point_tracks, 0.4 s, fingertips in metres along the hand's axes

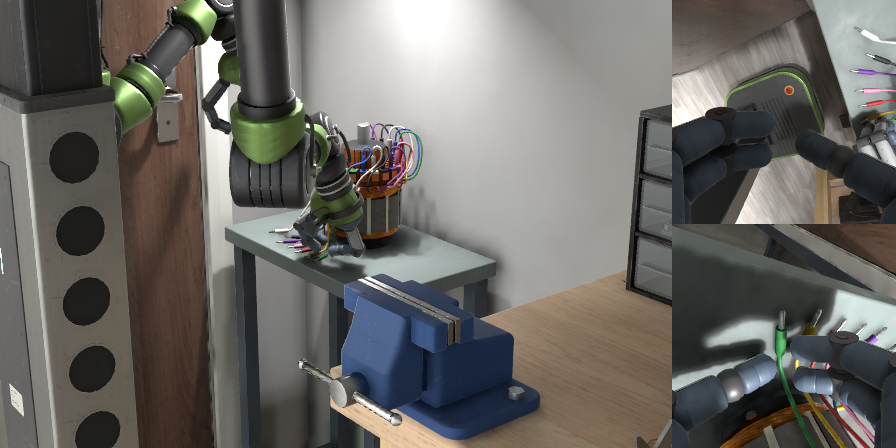R -18 46 1936, -17 66 73, -85 -47 23, 9, tips 0 -14 129, 12 12 131, -12 13 131. L -175 -155 1926, -18 94 28, 97 13 18, 13, tips 0 16 130, 12 -14 131, -12 -14 131. Base. Camera 672, -1 -95 -32
0: (336.6, 202.7, 1.849)
1: (331.6, 253.8, 1.933)
2: (317.4, 245.8, 1.939)
3 thumb: (0.000, -0.014, 0.129)
4 index: (0.012, 0.012, 0.131)
5 middle: (-0.012, 0.013, 0.131)
10: (244.4, 64.0, 1.893)
11: (242.9, 134.0, 1.929)
12: (223.7, 131.2, 1.923)
13 thumb: (0.000, 0.016, 0.130)
14 index: (0.012, -0.014, 0.131)
15 middle: (-0.012, -0.014, 0.131)
base: (0.000, 0.000, 0.000)

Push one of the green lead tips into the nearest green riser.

0: (336.5, 208.3, 1.852)
1: (331.6, 258.9, 1.936)
2: (317.2, 250.8, 1.942)
3 thumb: (0.000, -0.014, 0.130)
4 index: (0.012, 0.013, 0.131)
10: (244.5, 64.1, 1.894)
11: (243.1, 134.1, 1.930)
12: (223.9, 131.2, 1.924)
14 index: (0.012, -0.015, 0.131)
15 middle: (-0.012, -0.015, 0.131)
